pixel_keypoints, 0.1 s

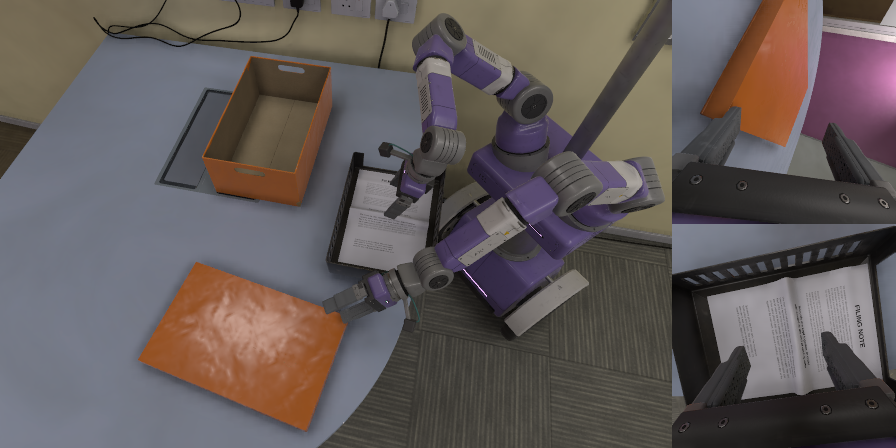R 140 -63 1076, -32 42 85, 22 -84 50, 82. L 5 190 972, -88 43 18, -36 -38 -85, 93. Camera 1769, -2 -51 -86

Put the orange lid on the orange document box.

R580422500 L562590503503617508524632511
